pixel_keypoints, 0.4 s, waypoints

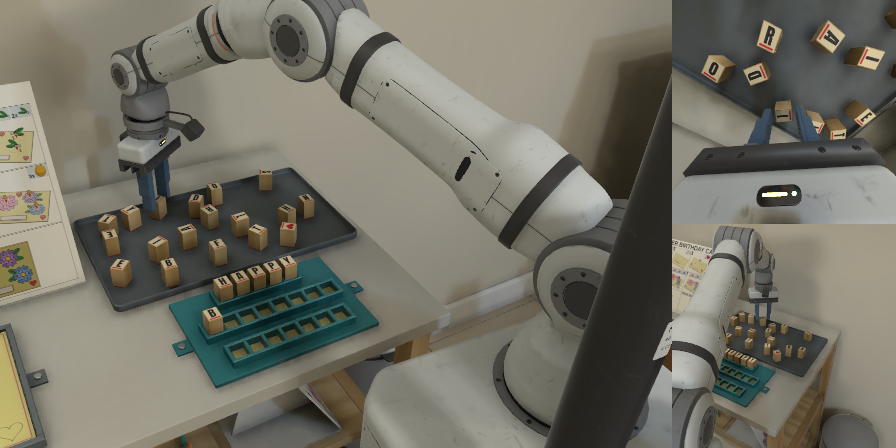R -301 -46 1147, -4 83 56, -32 52 -79, 34. Base. Camera 670, 5 -82 -57

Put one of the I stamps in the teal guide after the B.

R314370505 B500500500
